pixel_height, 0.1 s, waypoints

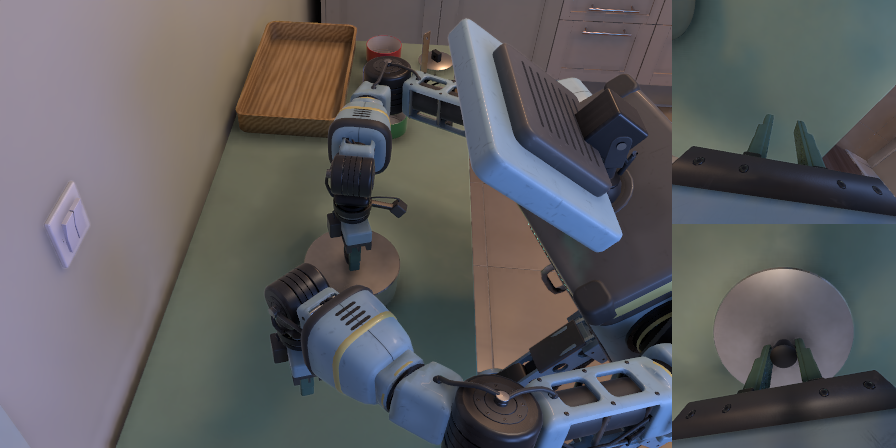R 25 975 871, 0 100 0, 21 0 -98, 31. L -55 929 574, 0 100 0, 22 0 -97, 30. Base. Camera 1049, 0 71 70, 100 1 0

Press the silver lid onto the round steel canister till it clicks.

R351262055499500499470 L303377119499500500500 B500500500
